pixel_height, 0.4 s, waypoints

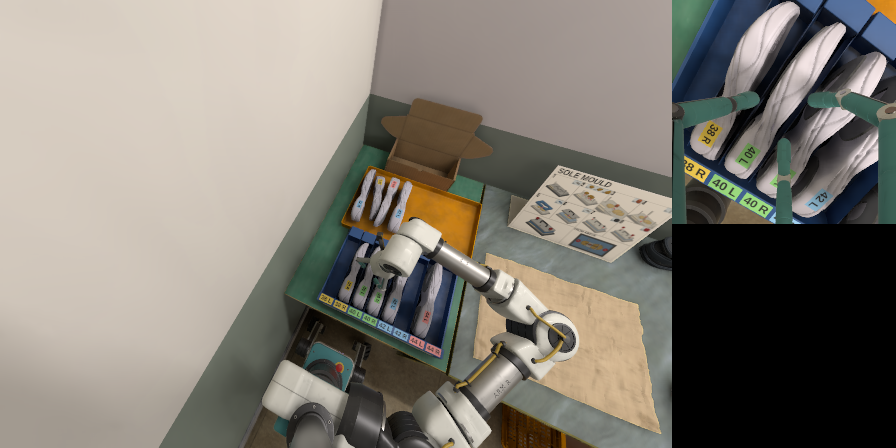R 130 791 202, -5 99 15, 94 10 -34, 57, tips 0 -36 199, 29 18 199, -30 17 199. Base. Camera 904, 0 90 44, 100 1 0

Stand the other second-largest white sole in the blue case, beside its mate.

R373246149503500498501t500501500i501500500m499500500 B500500500
